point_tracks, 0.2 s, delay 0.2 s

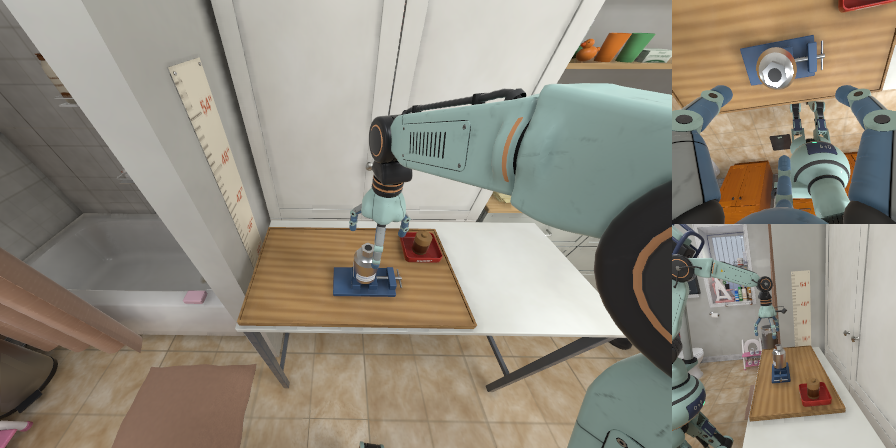R 99 39 547, 0 72 69, 77 45 -46, 125, tips 0 -71 147, 61 35 146, -61 36 147. Base. Camera 1533, 0 -73 -69
0: (383.3, 199.9, 0.464)
1: (351.9, 225.4, 0.580)
2: (402.5, 254.0, 0.514)
3: (0.000, -0.071, 0.147)
4: (0.061, 0.035, 0.146)
5: (-0.061, 0.036, 0.147)
base: (0.000, 0.000, 0.000)

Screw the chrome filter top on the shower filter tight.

0: (384.1, 199.6, 0.459)
1: (352.3, 225.6, 0.575)
2: (403.8, 254.5, 0.508)
3: (0.000, -0.070, 0.146)
